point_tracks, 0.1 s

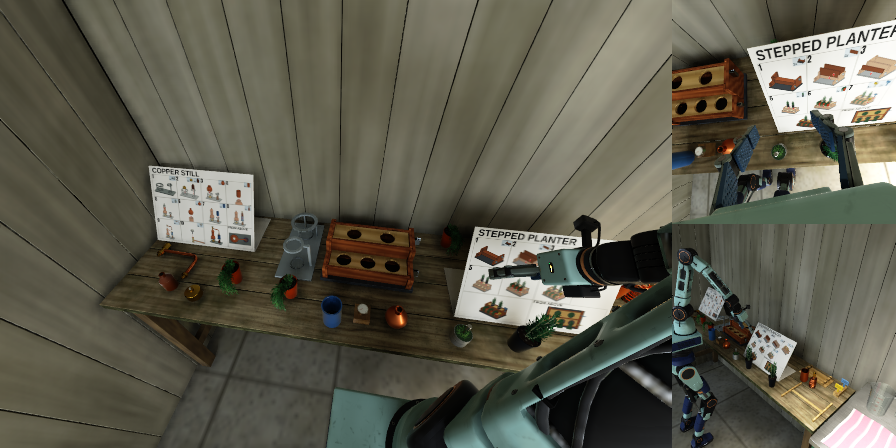R 432 120 577, 0 27 96, 100 1 0, 90. Base. Camera 759, 0 -71 -71
0: (560.8, 268.6, 0.461)
1: (492.5, 272.9, 0.577)
2: (538.4, 273.4, 0.577)
base: (0.000, 0.000, 0.000)

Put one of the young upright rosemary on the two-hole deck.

0: (589.3, 290.8, 0.438)
1: (512.2, 290.7, 0.553)
2: (560.0, 291.2, 0.553)
